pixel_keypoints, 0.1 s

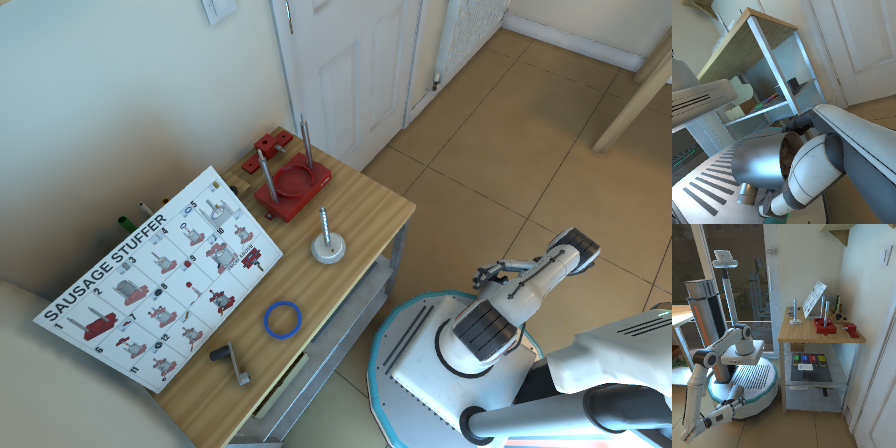R 589 266 1328, -55 84 -1, -83 -54 14, 124, tips 21 -6 177, 34 139 178, 9 139 178, -14 57 94, -30 55 85. Base. Camera 1614, -5 -51 -86

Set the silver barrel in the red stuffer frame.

R674565500673621501641590499t500505500i500496500m500495500r500500500l500500500 B500500500
